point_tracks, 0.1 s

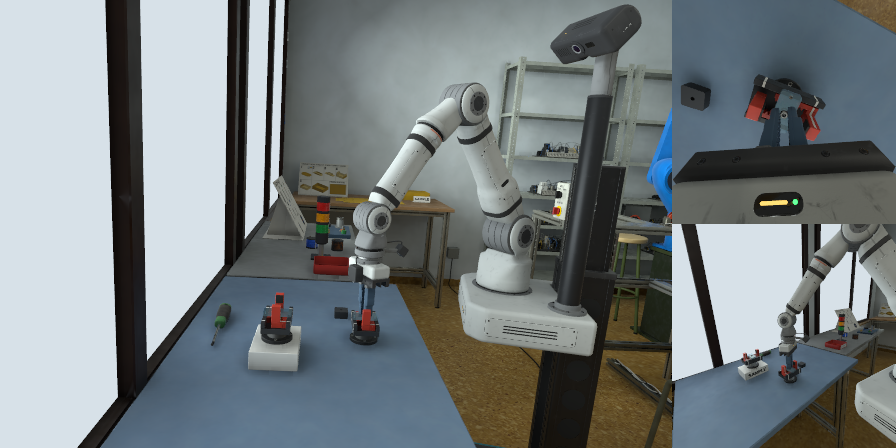R 71 206 1089, -6 98 18, 47 18 -86, 10. Base. Camera 469, 6 -98 -18
0: (368.1, 260.6, 1.068)
1: (361.4, 307.0, 1.102)
2: (367.9, 311.3, 1.076)
base: (0.000, 0.000, 0.000)

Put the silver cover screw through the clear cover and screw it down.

0: (368.2, 260.6, 1.067)
1: (364.6, 307.7, 1.099)
2: (364.9, 310.8, 1.079)
